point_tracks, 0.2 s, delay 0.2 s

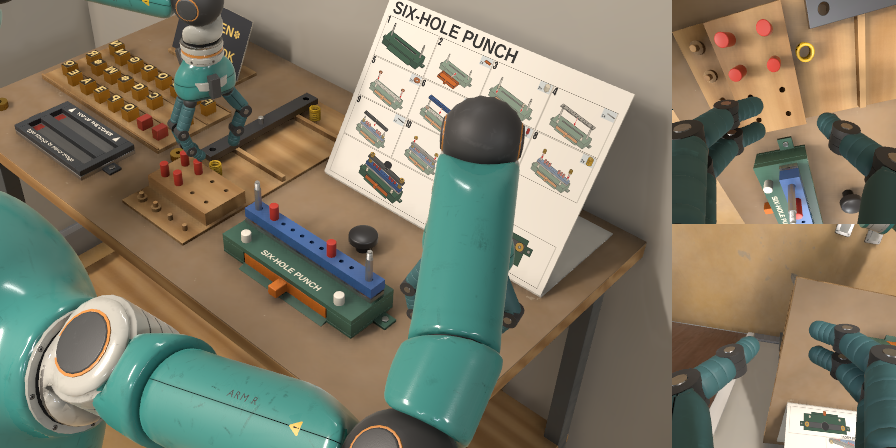R 127 104 969, -1 77 64, -86 -33 39, 40, tips 0 -29 146, 12 28 146, -12 28 146. L -188 -122 1412, 0 78 63, 87 -30 38, 43, tips 0 36 146, 12 -25 147, -12 -23 147. Base. Camera 909, 1 -77 -64
0: (468.5, 235.6, 0.893)
1: (484.1, 334.8, 0.958)
2: (431.1, 313.4, 0.981)
3: (0.000, -0.029, 0.146)
4: (0.012, 0.028, 0.146)
5: (-0.012, 0.028, 0.146)
10: (203.5, 72.5, 1.337)
11: (229.4, 136.7, 1.424)
12: (190.8, 148.1, 1.400)
13: (0.000, 0.036, 0.146)
14: (0.012, -0.025, 0.147)
15: (-0.012, -0.023, 0.147)
base: (0.000, 0.000, 0.000)

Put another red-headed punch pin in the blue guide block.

0: (468.8, 235.7, 0.893)
1: (484.6, 335.0, 0.957)
2: (431.3, 313.6, 0.981)
4: (0.012, 0.028, 0.147)
5: (-0.012, 0.028, 0.147)
10: (190.0, 76.9, 1.372)
11: (210.2, 139.0, 1.460)
12: (183.7, 150.2, 1.436)
13: (0.000, 0.025, 0.145)
14: (0.012, -0.016, 0.146)
15: (-0.012, -0.016, 0.146)
